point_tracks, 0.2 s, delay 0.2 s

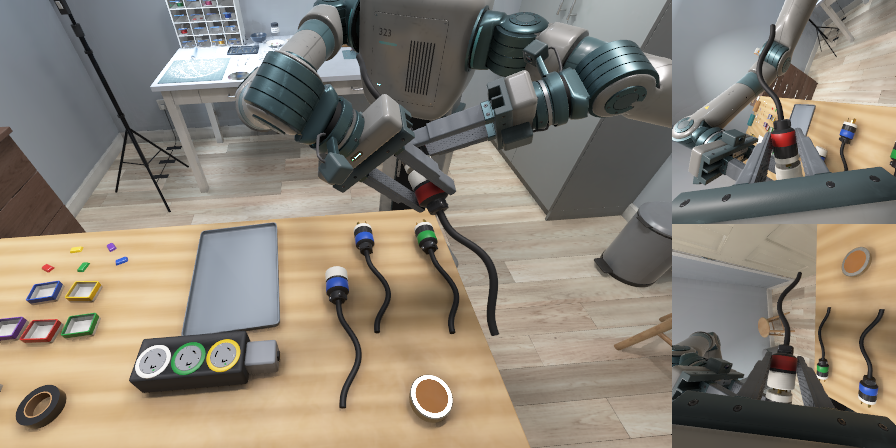R 143 -45 506, 77 38 51, -64 44 63, 44. L 119 -119 531, -88 23 41, 45 14 88, 41. Camera 587, -3 -71 -70
0: (373.1, 154.1, 0.445)
1: (448.7, 181.8, 0.486)
2: (413.7, 203.3, 0.527)
10: (493.4, 119.0, 0.481)
11: (415.8, 153.0, 0.558)
12: (406.0, 139.6, 0.504)

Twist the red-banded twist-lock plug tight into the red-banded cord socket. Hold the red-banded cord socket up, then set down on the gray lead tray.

0: (372.9, 151.0, 0.445)
1: (445.3, 180.2, 0.490)
2: (415.8, 198.5, 0.524)
10: (498.6, 127.0, 0.476)
11: (416.8, 157.4, 0.534)
12: (413.6, 153.0, 0.515)
